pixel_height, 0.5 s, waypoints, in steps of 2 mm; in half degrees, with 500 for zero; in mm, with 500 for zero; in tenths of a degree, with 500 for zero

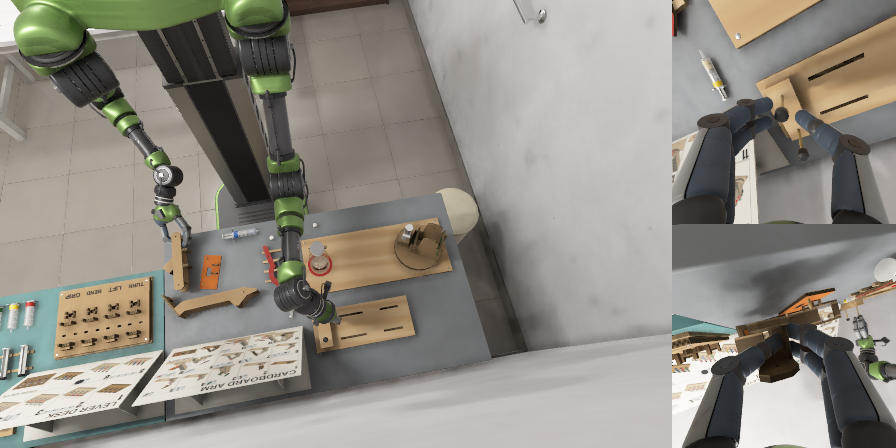R -544 1242 421, 45 40 -80, 89 -21 39, 0, tips 0 -8 144, 12 6 146, -12 7 146. L -57 1195 167, 0 100 0, 94 0 -34, 24, tips 0 21 145, 12 -20 147, -12 -20 146. Base. Camera 2096, -1 93 37, 100 1 0

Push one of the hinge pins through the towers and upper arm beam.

R182243427t500526484i500478488m500475486 L322316451500500500483t500492500i500510500m500509500 B500500500
